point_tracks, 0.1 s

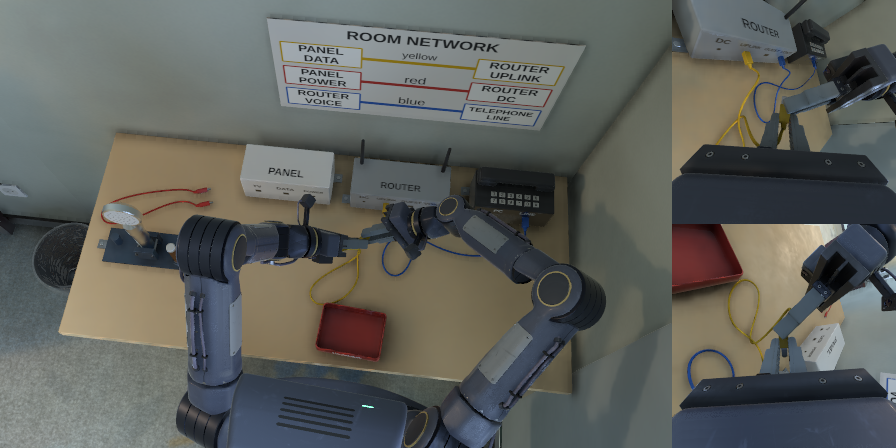R 75 27 1420, -77 19 61, -56 -67 -49, 12. L 52 43 1419, 82 4 58, 57 13 -81, 14. Base. Camera 1471, -1 -39 -92
0: (413.8, 224.8, 1.346)
1: (372.4, 239.5, 1.428)
2: (364.8, 230.2, 1.412)
10: (313.6, 240.9, 1.350)
11: (362.9, 243.4, 1.405)
12: (353.8, 241.0, 1.433)
base: (0.000, 0.000, 0.000)

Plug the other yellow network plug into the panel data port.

0: (413.8, 224.8, 1.346)
1: (374.4, 241.9, 1.431)
2: (362.8, 227.7, 1.407)
10: (313.2, 240.8, 1.350)
11: (360.6, 242.8, 1.412)
12: (355.3, 241.4, 1.428)
